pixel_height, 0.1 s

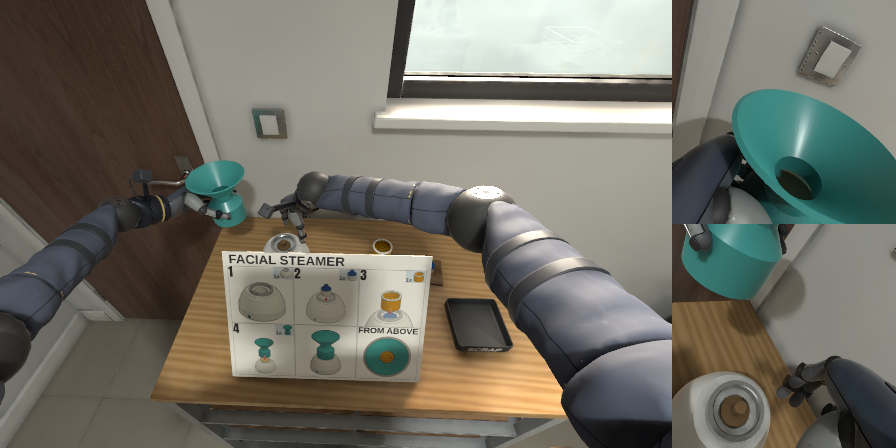R -107 571 553, 0 100 -1, -51 1 86, 66, tips 15 6 124, 24 87 126, 6 88 126, -10 40 66, -21 40 59. L -268 492 559, 87 48 10, 11 0 -99, 72, tips 16 -6 124, 21 -93 125, 4 -94 125, -13 -95 122, -28 -90 109. Base. Head -12 45. Camera 729, 0 71 71, 100 0 0

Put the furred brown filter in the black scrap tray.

R290228159500500500500t500500500i500500500m500500500r500500500l500500500 L227204237500500500485t503452488i500529498m500516499r500509501 B500500500 E500499
